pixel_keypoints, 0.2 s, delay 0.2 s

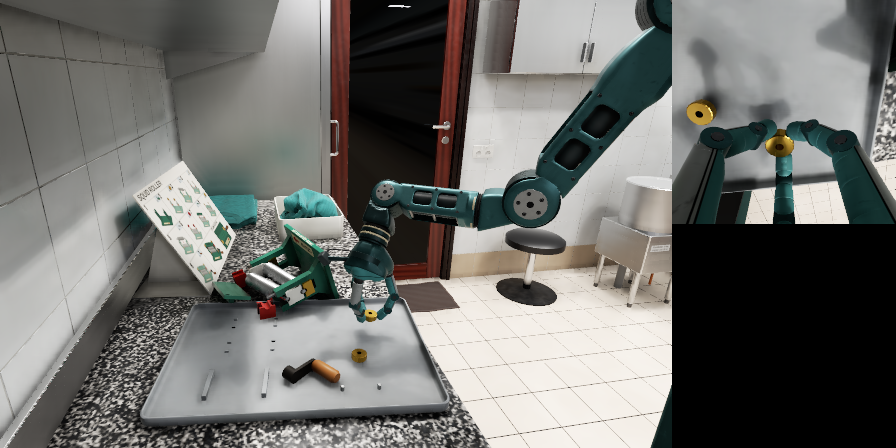R 63 185 872, -3 94 35, 54 -28 79, 23, tips 0 -18 153, 10 6 152, -25 15 153. Base. Camera 1358, 1 -94 -33

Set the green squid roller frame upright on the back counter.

R529567513525648517531638504t500507497i494496496m509495497 B500500500
